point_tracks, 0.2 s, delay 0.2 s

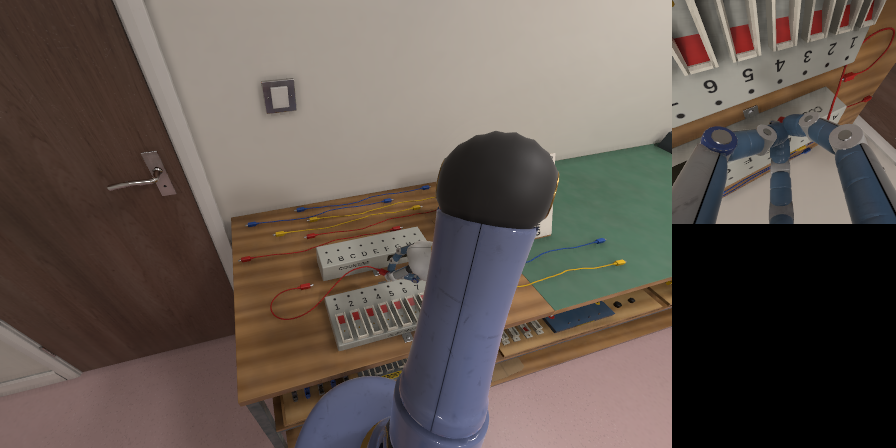R 139 121 749, -55 38 75, -76 -61 -25, 1, tips 0 -4 142, 10 1 145, -10 2 145. Base. Head -15 44. Camera 1509, 0 -72 -69
0: (428.5, 257.2, 0.660)
1: (393.9, 273.8, 0.752)
2: (387.9, 269.1, 0.747)
3: (0.000, -0.004, 0.142)
4: (0.010, 0.001, 0.145)
5: (-0.010, 0.002, 0.145)
base: (0.000, 0.000, 0.000)
head: (-0.264, 0.766)

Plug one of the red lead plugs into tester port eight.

0: (423.5, 258.6, 0.655)
1: (392.0, 277.0, 0.749)
2: (381.6, 268.7, 0.741)
3: (0.000, 0.008, 0.133)
4: (-0.017, -0.010, 0.124)
5: (0.018, -0.010, 0.123)
